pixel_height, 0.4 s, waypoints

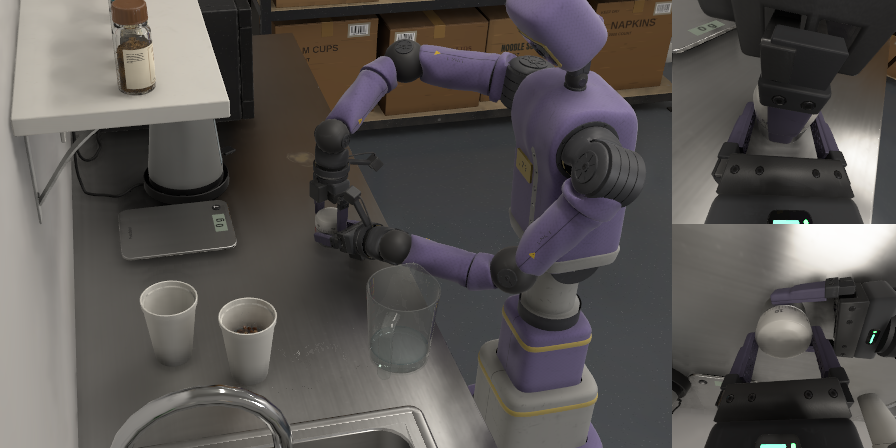R 14 1050 1563, 0 100 0, 60 -1 -80, 61. L 20 1081 1558, -64 30 71, 74 -1 67, 61. Camera 1106, 1 56 83, 100 -2 0

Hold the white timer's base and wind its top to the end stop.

R330216055500591500490 L332230024499500500490
